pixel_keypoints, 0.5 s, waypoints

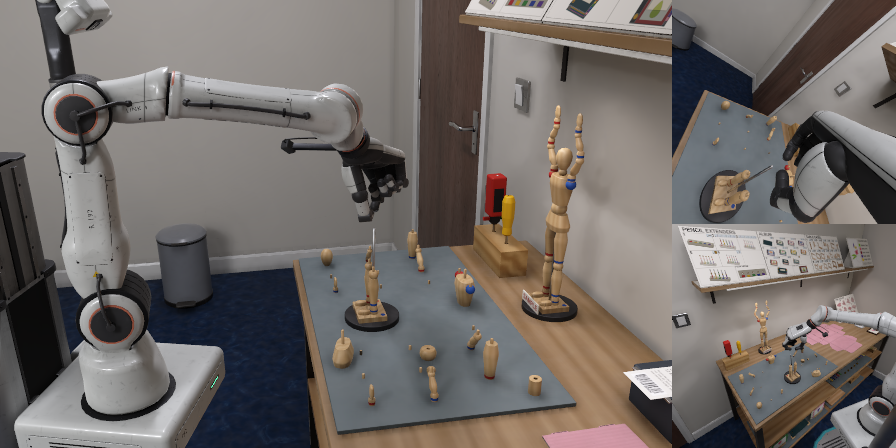R 80 -17 1313, 22 90 38, 35 -43 83, 8, tips 24 46 154, 25 88 157, 9 62 105, -14 57 94, -30 55 85. Camera 697, -3 -94 -35

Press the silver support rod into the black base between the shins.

R526401499536486501539479497t500500500i499500500m500500500r500500500l500500500
